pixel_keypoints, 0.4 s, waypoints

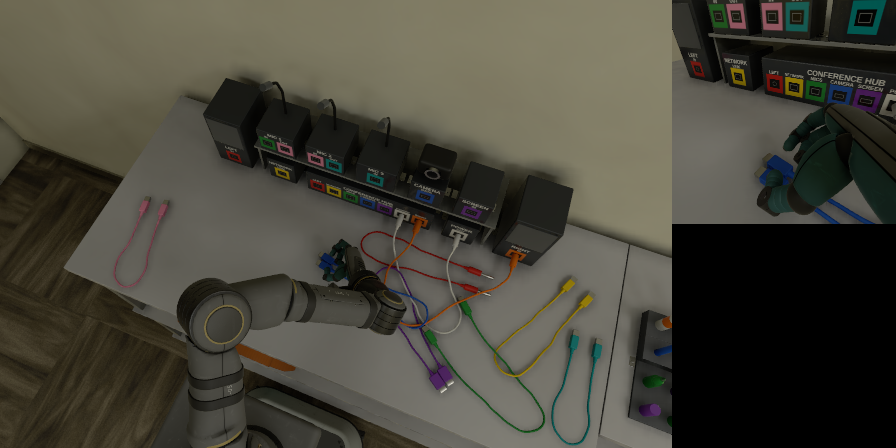R -18 81 1028, -67 12 73, 29 -87 40, 14, tips 14 20 90, 14 58 91, 5 37 62. Base. Camera 1000, -1 -42 -91

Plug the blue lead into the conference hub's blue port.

R525561516486561524497539523t501500500i500501500m501500500 B500500500
